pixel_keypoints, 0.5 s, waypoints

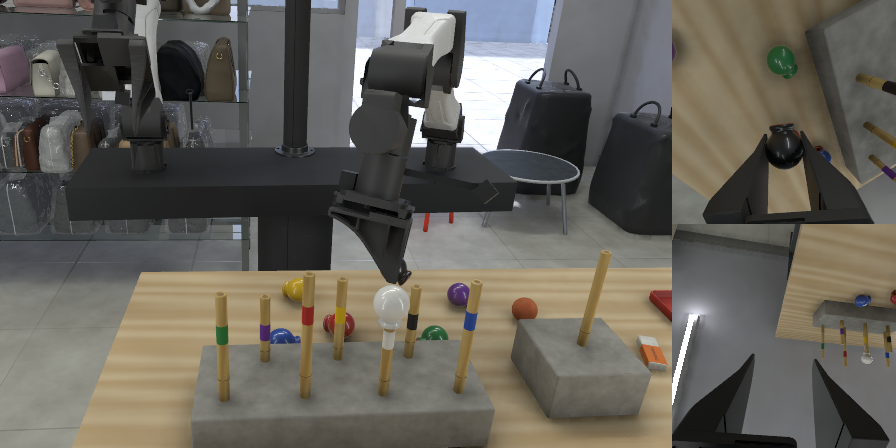R -306 -133 798, 10 88 -47, 99 -3 17, 58. L 75 61 748, -21 97 16, -19 12 -98, 33. Camera 1252, 5 -91 -41

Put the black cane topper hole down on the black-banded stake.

R283256500247353500306353500 L599416477572554442558550431
